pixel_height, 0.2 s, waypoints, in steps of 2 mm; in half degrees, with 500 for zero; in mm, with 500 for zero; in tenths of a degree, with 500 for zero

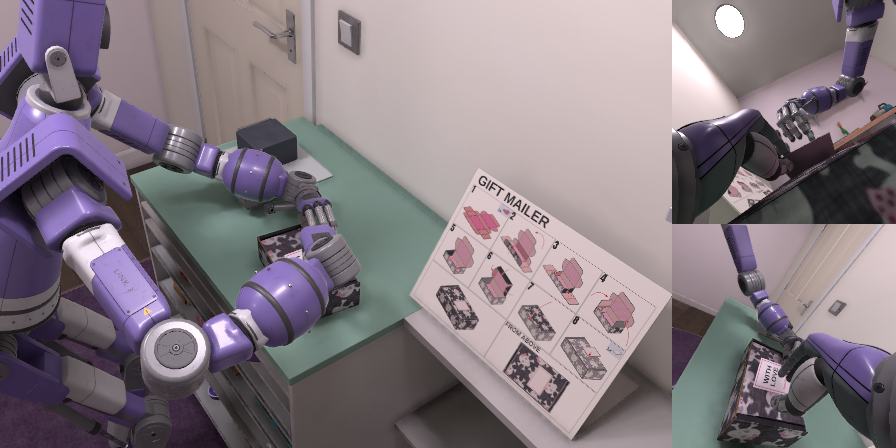R -41 892 953, -5 95 30, -16 -31 94, 29, tips 15 25 124, 21 69 126, 4 69 125, -13 69 122. L -25 926 1049, 28 42 -86, -13 91 40, 0, tips 16 -41 124, 22 -53 125, 4 -51 125, -13 -46 122. Base. Camera 1817, 0 64 77, 100 -1 0

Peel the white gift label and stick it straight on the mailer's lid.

R311265463500500500499t500500499i500500500m500499500r500499500 L320246444500500500501t500489496i499506498m500505497r500500500 B500500500
